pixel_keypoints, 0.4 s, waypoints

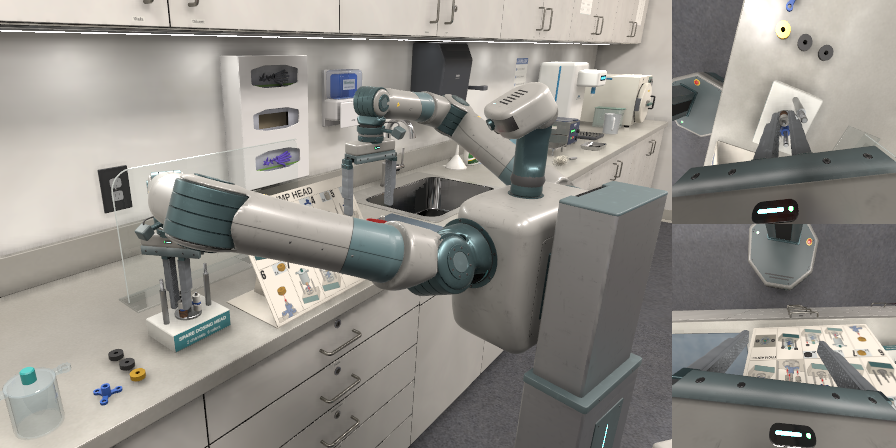R 85 -48 1266, 0 94 34, -78 21 -59, 128. L -339 172 1082, 0 94 34, -98 -6 17, 16. Base. Camera 615, 0 -94 -34

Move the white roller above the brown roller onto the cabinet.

R533402500552463500510479500 L339520490338596490350597491
